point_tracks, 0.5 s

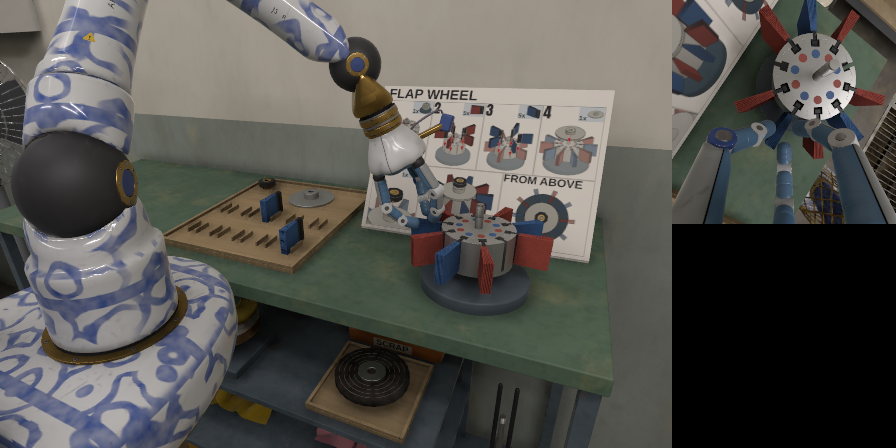R 140 -16 717, 45 84 31, -35 48 -80, 22, tips 0 -20 146, 16 10 146, -16 9 146. Base. Camera 411, -5 -90 -43
0: (391.7, 146.2, 0.680)
1: (425.0, 207.1, 0.734)
2: (419.9, 219.5, 0.700)
3: (0.000, -0.020, 0.146)
4: (0.016, 0.010, 0.146)
5: (-0.016, 0.009, 0.146)
base: (0.000, 0.000, 0.000)

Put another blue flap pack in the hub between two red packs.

0: (352.7, 106.4, 0.696)
1: (378.7, 169.2, 0.767)
2: (380.6, 180.1, 0.719)
3: (0.000, -0.025, 0.146)
4: (0.021, 0.013, 0.146)
5: (-0.021, 0.012, 0.146)
